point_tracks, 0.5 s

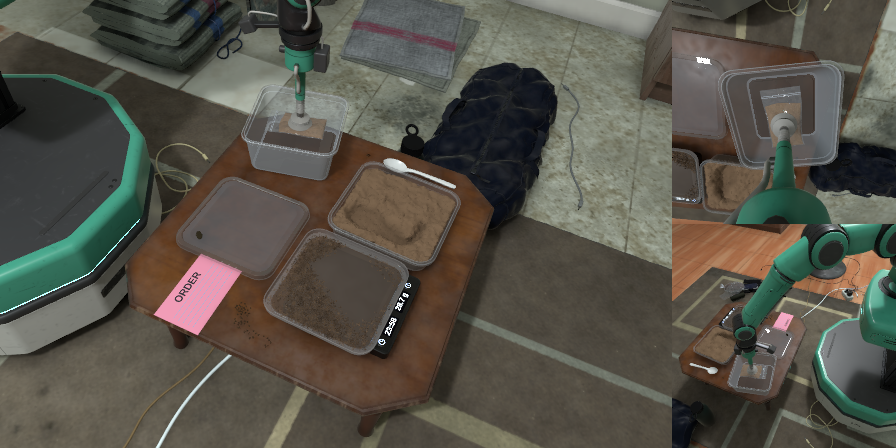R -67 -186 1021, -5 64 76, 19 -74 64, 0. Camera 986, 8 -64 -77
0: (299.5, 67.8, 0.929)
1: (298.0, 126.7, 1.014)
2: (300.4, 119.9, 1.027)

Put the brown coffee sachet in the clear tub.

0: (298.1, 92.1, 0.968)
1: (297.1, 146.8, 1.053)
2: (299.5, 140.0, 1.066)
